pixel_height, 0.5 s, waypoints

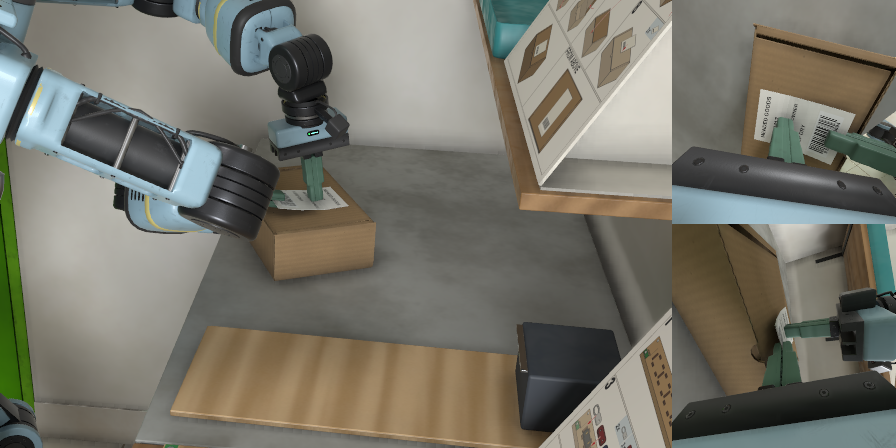R -66 608 1346, 91 21 36, 20 -98 8, 0. L -7 606 1374, 13 99 4, -93 14 -35, 0. Base. Camera 694, 2 43 90, 100 -4 0

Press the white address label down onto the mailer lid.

R273195090501500500509 L313194082500500500501 B500500500
